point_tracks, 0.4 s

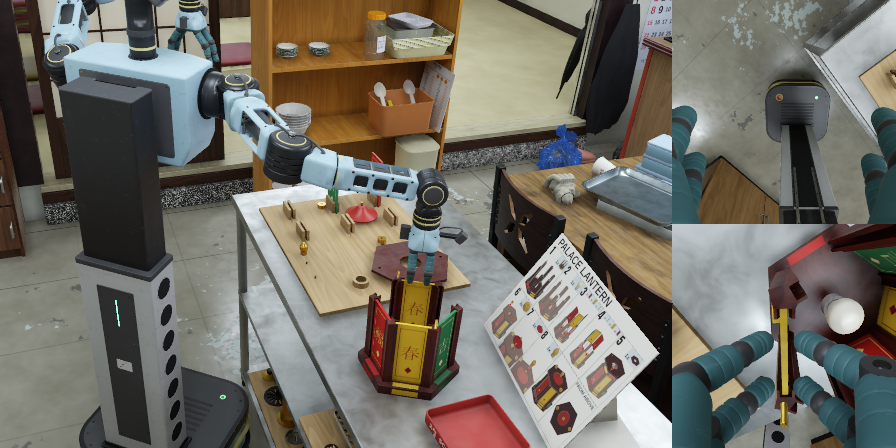R 187 115 1623, -5 86 51, -17 49 -85, 13, tips 19 -14 131, 19 15 131, -19 15 131, -19 -15 131. L -416 -487 2101, -5 86 51, 94 21 -26, 112, tips 19 66 131, 19 -66 131, -19 -66 131, -19 66 131. Base. Camera 1126, 5 -86 -52
0: (424.3, 228.4, 1.562)
1: (418.7, 270.2, 1.637)
2: (417.7, 278.3, 1.609)
3: (0.019, -0.014, 0.131)
4: (0.019, 0.015, 0.131)
5: (-0.019, 0.015, 0.131)
6: (-0.019, -0.015, 0.131)
10: (189.3, 13.6, 2.039)
11: (212.0, 58.6, 2.083)
12: (171.5, 51.8, 2.118)
13: (0.019, 0.066, 0.131)
14: (0.019, -0.066, 0.131)
15: (-0.019, -0.066, 0.131)
16: (-0.019, 0.066, 0.131)
base: (0.000, 0.000, 0.000)

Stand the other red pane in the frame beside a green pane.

0: (419.7, 189.8, 1.601)
1: (415.9, 231.1, 1.681)
2: (412.2, 240.3, 1.646)
3: (0.019, -0.019, 0.131)
4: (0.019, 0.019, 0.131)
5: (-0.019, 0.019, 0.131)
6: (-0.019, -0.019, 0.131)
10: (189.1, 13.6, 2.039)
11: (211.7, 58.5, 2.083)
12: (171.3, 51.8, 2.118)
